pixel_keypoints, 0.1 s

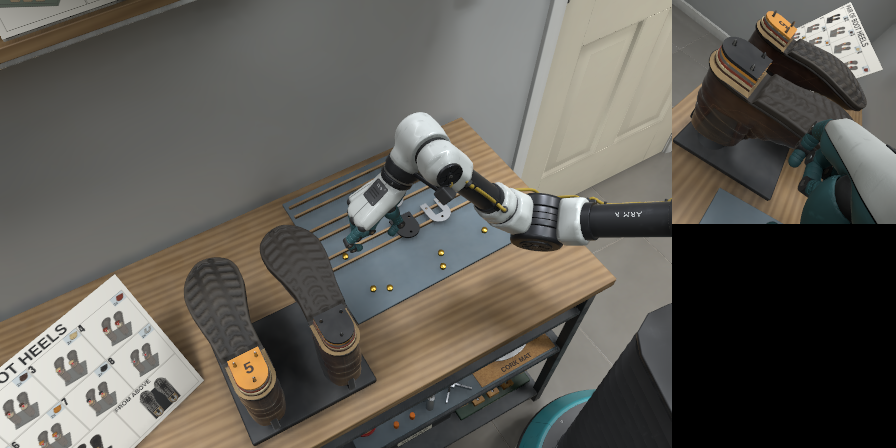R 73 34 1120, 9 61 79, -88 41 -22, 35, tips 15 12 112, 15 81 112, 6 43 74, -10 40 66, -21 40 59. Base. Camera 1956, -7 -59 -81

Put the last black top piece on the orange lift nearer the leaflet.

R545455557558506552536522554t500500500i500500500m500499501r499500500l500499499 B500500500
